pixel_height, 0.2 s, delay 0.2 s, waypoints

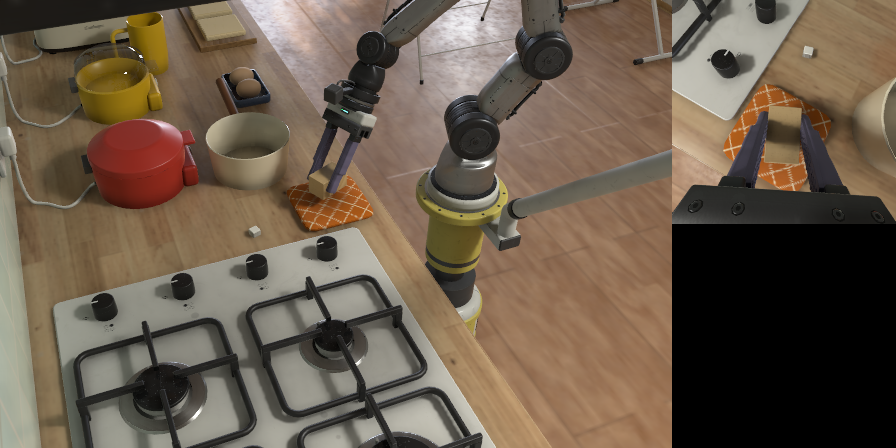R -16 787 1023, -38 84 -39, -73 -1 69, 35. Camera 849, 1 66 76, 100 -1 0

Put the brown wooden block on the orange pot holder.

R323189042500500500493
